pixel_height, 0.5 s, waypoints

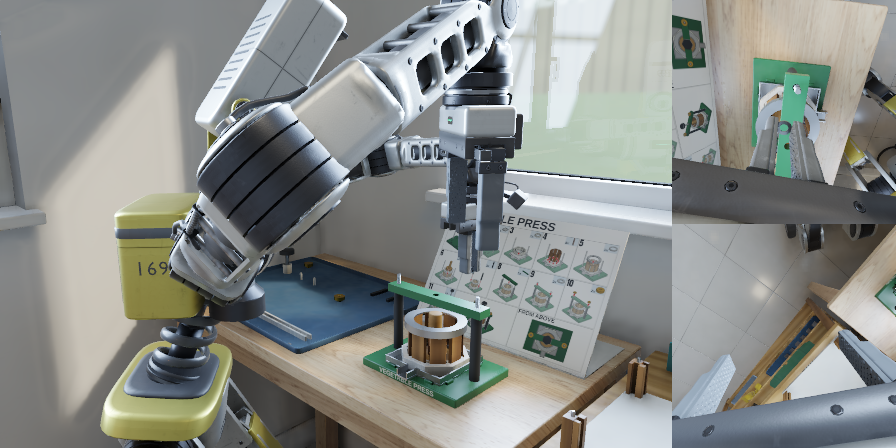R 138 131 568, 0 100 0, -3 0 100, 110. L 240 303 973, 0 100 0, -82 0 -57, 14. Base. Camera 535, 0 22 98, 100 2 0

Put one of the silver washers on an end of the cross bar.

R469222404 L473275220500501499486 B500500500
